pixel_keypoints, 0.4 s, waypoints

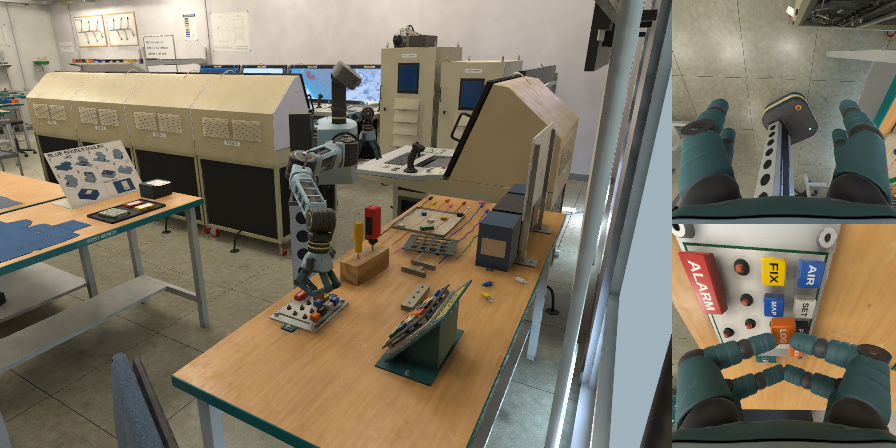R -57 206 1291, -7 98 18, 89 15 -44, 11, tips 19 -14 109, 19 13 109, -19 5 108, -19 -6 108. L 165 -361 2427, 1 94 35, 87 16 -47, 112, tips 19 66 131, 19 -66 131, -19 -66 131, -19 66 131. Base. Camera 703, -1 -94 -35

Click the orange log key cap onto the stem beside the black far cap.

R472554492466614490472618493t500507495i500489492m500492494r500508494 L530363500541398500519395500 B500500500
